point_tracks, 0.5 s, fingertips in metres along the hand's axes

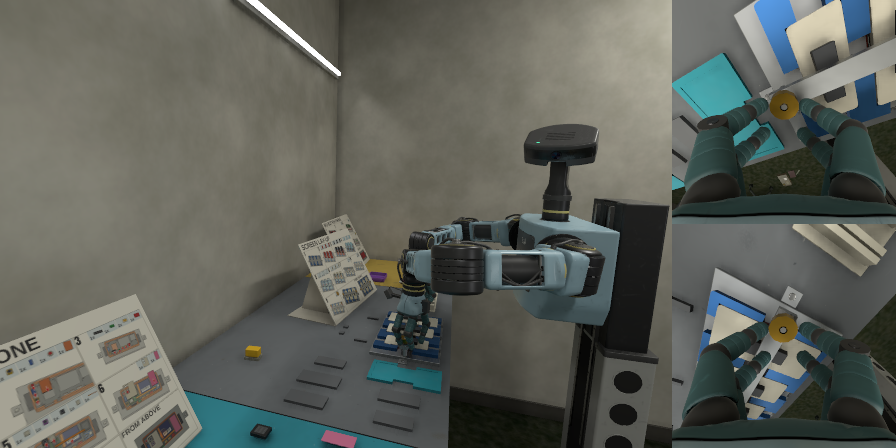R 287 279 1273, -2 99 15, 98 0 17, 31, tips 19 -24 131, 19 24 131, -19 23 131, -19 -24 131. L 206 319 1005, -2 99 15, 69 -9 72, 31, tips 19 23 131, 19 -24 131, -19 -24 131, -19 23 131. Base. Camera 521, 2 -99 -15
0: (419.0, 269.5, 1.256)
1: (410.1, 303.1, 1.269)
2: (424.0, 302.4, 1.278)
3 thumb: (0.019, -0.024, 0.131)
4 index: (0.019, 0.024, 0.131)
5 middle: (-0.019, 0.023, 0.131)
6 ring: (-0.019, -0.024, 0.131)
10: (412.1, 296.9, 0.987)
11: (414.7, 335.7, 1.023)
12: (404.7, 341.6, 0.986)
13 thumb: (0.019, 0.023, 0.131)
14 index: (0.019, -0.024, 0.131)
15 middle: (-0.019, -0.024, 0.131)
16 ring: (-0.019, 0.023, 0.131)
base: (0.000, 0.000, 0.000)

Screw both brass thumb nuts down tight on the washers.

0: (420.8, 269.1, 1.258)
1: (415.7, 303.1, 1.268)
2: (422.0, 301.7, 1.283)
3 thumb: (0.019, -0.016, 0.130)
4 index: (0.019, 0.012, 0.129)
5 middle: (-0.019, 0.011, 0.128)
6 ring: (-0.019, -0.012, 0.128)
10: (413.3, 295.9, 0.993)
11: (412.6, 334.2, 1.030)
12: (409.5, 340.9, 0.990)
13 thumb: (0.018, 0.020, 0.131)
14 index: (0.019, -0.019, 0.131)
15 middle: (-0.019, -0.018, 0.131)
16 ring: (-0.019, 0.016, 0.131)
base: (0.000, 0.000, -0.001)
